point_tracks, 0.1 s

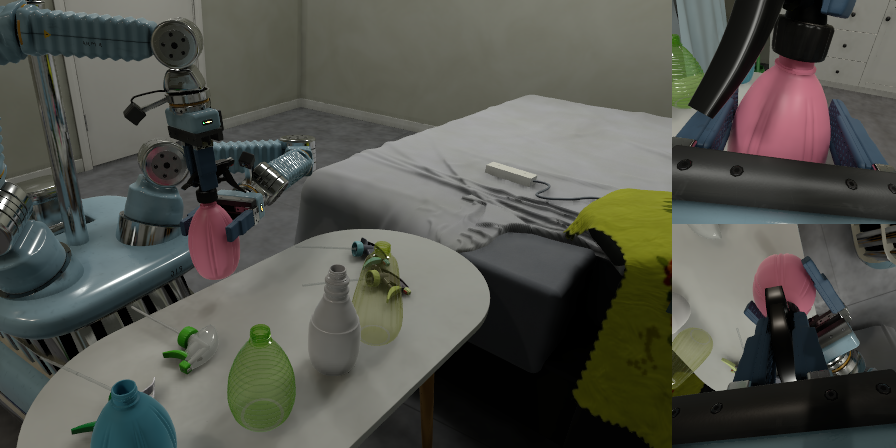R -225 -74 886, 7 90 43, -68 -27 68, 21. L -224 9 916, -34 42 -84, -94 -11 33, 82. Camera 571, 4 -89 -45
0: (189.8, 109.4, 0.835)
1: (209.3, 182.0, 0.873)
2: (197.3, 176.9, 0.900)
10: (241.5, 201.7, 1.017)
11: (183.6, 225.0, 0.933)
12: (233.4, 231.3, 0.899)

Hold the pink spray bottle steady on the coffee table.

0: (190.7, 109.5, 0.836)
1: (203.5, 181.4, 0.879)
2: (203.5, 177.4, 0.897)
10: (241.5, 201.8, 1.017)
11: (184.9, 225.7, 0.933)
12: (232.0, 230.9, 0.900)
